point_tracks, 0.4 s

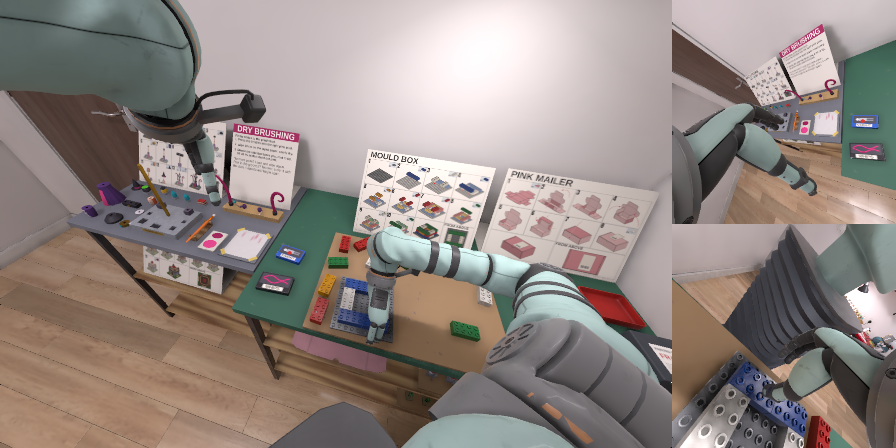R 92 244 534, -6 74 67, -25 64 -73, 42, tips 12 12 105, 18 66 105, 4 67 105. L -196 -65 346, -6 74 67, 52 60 -61, 81, tips 13 10 103, 18 -89 104, 3 -90 105. Base. Camera 594, 5 -74 -67
0: (383.6, 299.6, 0.454)
1: (375.1, 313.3, 0.557)
2: (371.8, 338.6, 0.512)
3: (0.012, 0.012, 0.105)
4: (0.018, 0.066, 0.105)
5: (0.004, 0.067, 0.105)
10: (175.4, 93.7, 0.266)
11: (214.3, 198.3, 0.316)
12: (203.1, 166.6, 0.377)
13: (0.013, 0.010, 0.103)
14: (0.018, -0.089, 0.104)
15: (0.003, -0.090, 0.105)
base: (0.000, 0.000, 0.000)

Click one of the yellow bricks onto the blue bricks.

0: (368.3, 283.6, 0.476)
1: (367.5, 301.9, 0.575)
2: (353.0, 320.3, 0.537)
3: (0.013, 0.011, 0.105)
4: (0.018, 0.067, 0.105)
10: (175.2, 93.8, 0.265)
11: (214.2, 198.5, 0.315)
12: (203.0, 166.8, 0.377)
